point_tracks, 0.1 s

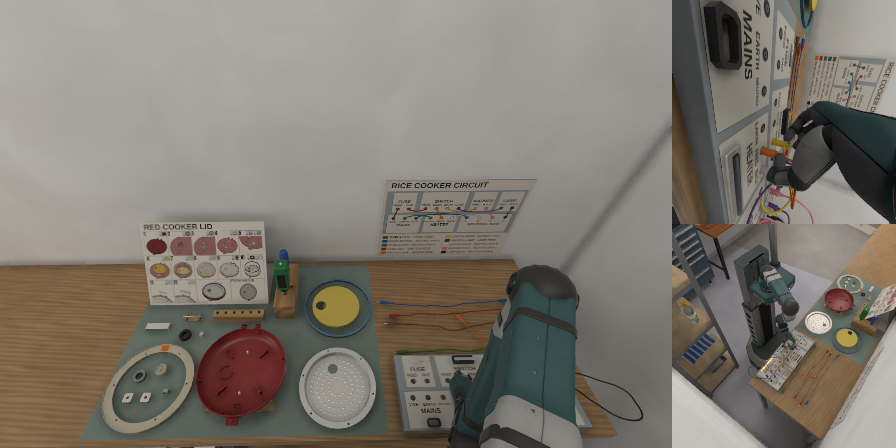R 380 457 844, 73 33 59, -29 -63 72, 13, tips 17 27 106, 17 67 108, 6 43 72. Base. Camera 959, 0 -75 -66
0: (452.5, 390.6, 0.773)
1: (478.8, 397.5, 0.832)
2: (471.3, 385.1, 0.855)
3: (0.017, 0.027, 0.106)
4: (0.017, 0.067, 0.108)
5: (0.006, 0.043, 0.072)
base: (0.000, 0.000, 0.000)

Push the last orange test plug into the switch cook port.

0: (456.1, 379.7, 0.756)
1: (482.3, 386.8, 0.816)
2: (474.7, 375.0, 0.839)
4: (0.017, 0.066, 0.108)
5: (0.006, 0.043, 0.074)
